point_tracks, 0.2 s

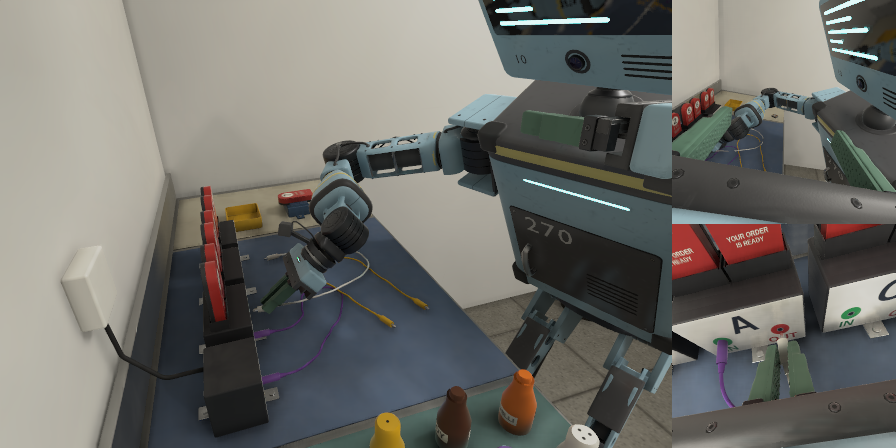R -132 156 791, -72 69 10, -28 -42 86, 10. L 240 -100 384, -28 -35 89, 96 -13 25, 110. Base. Camera 527, -5 -90 -44
0: (311.2, 260.8, 0.778)
1: (268.9, 306.9, 0.778)
2: (266.8, 297.8, 0.804)
10: (733.1, 138.1, 0.277)
11: (638.8, 114.1, 0.400)
12: (529.3, 122.7, 0.368)
base: (0.000, 0.000, 0.000)

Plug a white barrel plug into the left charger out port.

0: (305.8, 261.8, 0.776)
1: (263.0, 306.5, 0.780)
2: (261.7, 300.4, 0.797)
10: (733.4, 138.1, 0.276)
11: (639.0, 114.1, 0.400)
12: (529.6, 122.6, 0.367)
